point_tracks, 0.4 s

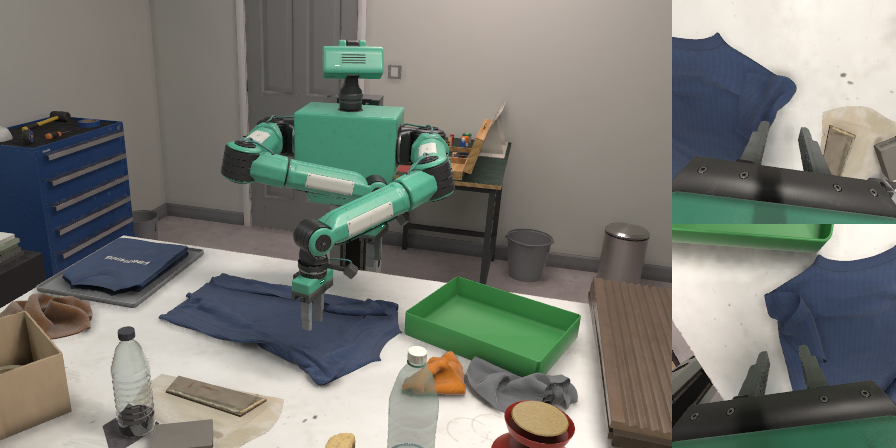R 107 101 1792, -1 93 36, -41 32 -85, 39. L -55 225 1462, -3 94 35, -48 29 -83, 39. Base. Camera 1687, 2 -94 -35
0: (373.8, 219.0, 1.749)
1: (376.0, 254.4, 1.818)
2: (368.5, 262.0, 1.767)
10: (312.1, 272.6, 1.420)
11: (304.9, 324.7, 1.438)
12: (317.9, 314.0, 1.487)
base: (0.000, 0.000, 0.000)

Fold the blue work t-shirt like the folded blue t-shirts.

0: (350.4, 219.4, 1.745)
1: (351.7, 254.6, 1.815)
2: (347.1, 262.8, 1.762)
10: (316.0, 276.0, 1.429)
11: (307.9, 327.5, 1.448)
12: (322.3, 317.2, 1.494)
